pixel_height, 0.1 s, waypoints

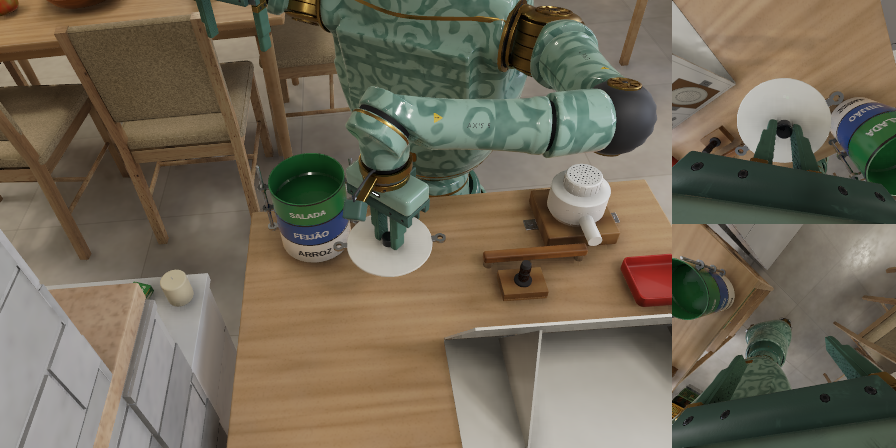R -221 491 932, 0 100 0, -85 0 53, 110. L 17 640 573, 1 100 1, -72 0 69, 20. Base. Camera 788, -7 73 68, 100 10 0

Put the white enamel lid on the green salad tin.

R237035296500500500500 L370223165499500500480 B500500500
